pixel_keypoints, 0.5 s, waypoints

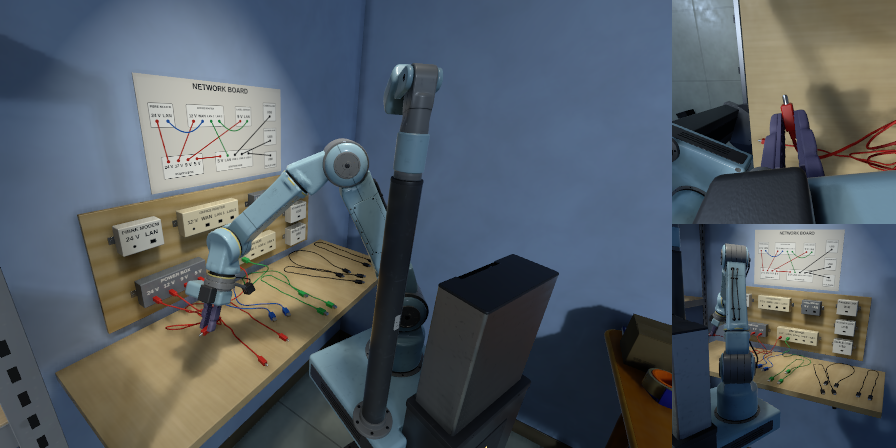R -292 234 705, -22 98 -5, -92 -19 35, 11. Base. Camera 1496, 6 -93 -36

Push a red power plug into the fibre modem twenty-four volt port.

R366531459347603486347596495 B500500500
